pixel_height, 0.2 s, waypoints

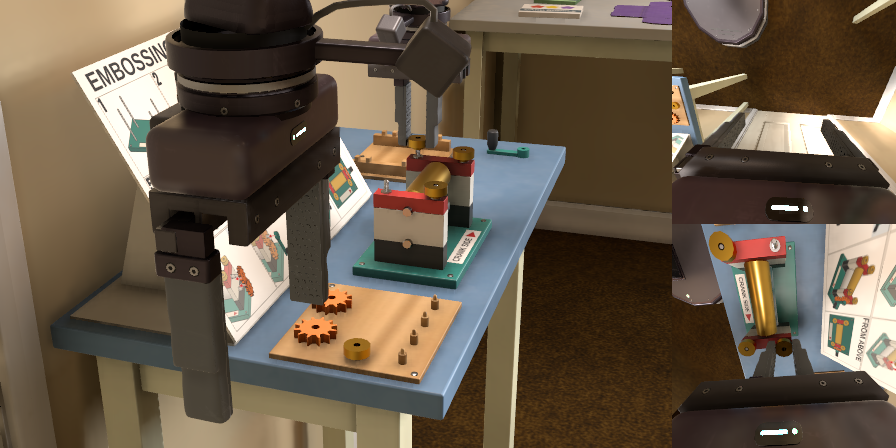R 89 363 1126, -1 100 0, -94 0 35, 23. L -43 241 435, 0 100 0, -36 0 -93, 110. Base. Camera 484, -1 39 92, 100 2 0

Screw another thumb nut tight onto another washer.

R417135121500500500492 L263330243500500500500 B500500500
